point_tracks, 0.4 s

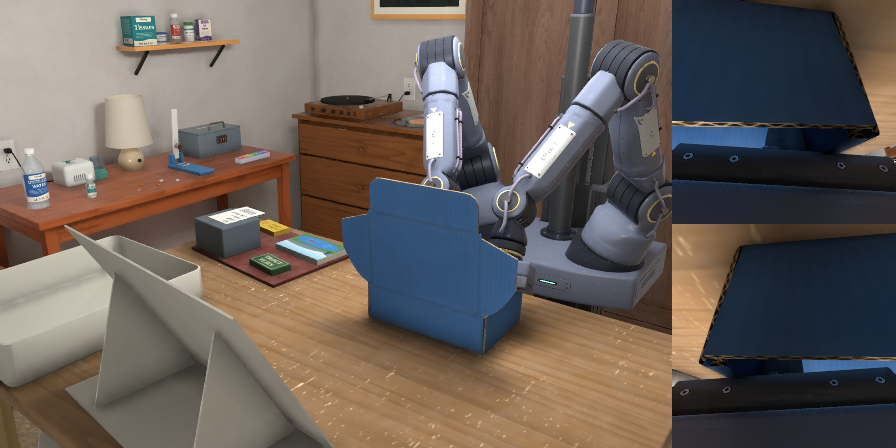R 119 142 1241, -41 91 -8, 77 29 -57, 0. L 274 181 1121, -25 95 -20, 82 10 -56, 0. Base. Camera 570, -1 -94 -33
0: (419.3, 239.5, 1.251)
1: (391.0, 293.3, 1.247)
2: (399.4, 296.9, 1.235)
10: (502.3, 260.2, 1.144)
11: (494.4, 326.0, 1.115)
12: (483.6, 323.9, 1.126)
base: (0.000, 0.000, 0.000)

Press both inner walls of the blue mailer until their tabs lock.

0: (413.2, 242.5, 1.261)
1: (384.6, 295.6, 1.255)
2: (392.8, 299.2, 1.243)
10: (507.0, 268.3, 1.144)
11: (499.7, 334.2, 1.112)
12: (488.5, 332.0, 1.123)
